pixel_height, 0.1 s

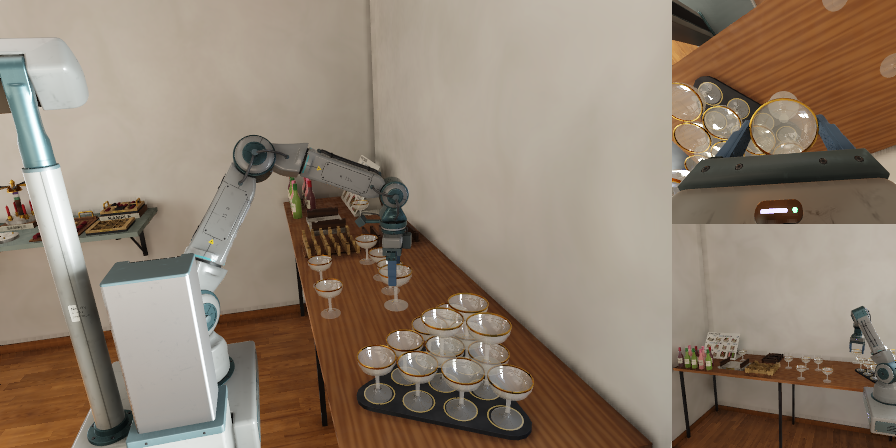R 125 507 1084, 0 100 1, 22 -1 98, 90. Base. Camera 729, -2 31 95, 100 6 0

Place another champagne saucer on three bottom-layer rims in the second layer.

R403272243500517500490 B500500500
